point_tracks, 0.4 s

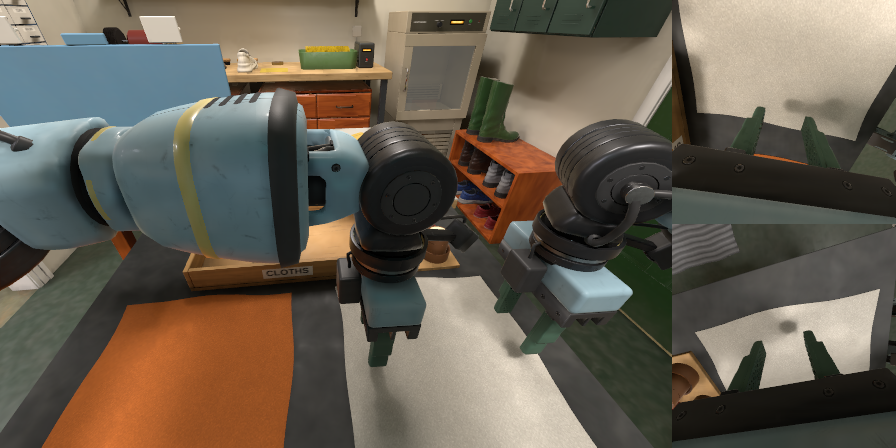R 229 125 356, -1 82 58, 9 58 -81, 48. L 45 133 342, -1 82 57, 8 57 -82, 46. Base. Camera 1177, 0 -81 -59
0: (562.8, 250.0, 0.287)
1: (502.1, 301.0, 0.384)
2: (535.0, 347.6, 0.329)
10: (383.7, 259.3, 0.273)
11: (378.1, 360.0, 0.315)
12: (367.6, 310.9, 0.369)
base: (0.000, 0.000, 0.000)

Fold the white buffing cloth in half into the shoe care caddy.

0: (548.3, 276.3, 0.308)
1: (494.0, 318.4, 0.405)
2: (523.7, 364.9, 0.350)
10: (380.6, 285.4, 0.293)
11: (375.2, 376.6, 0.335)
12: (365.7, 327.8, 0.389)
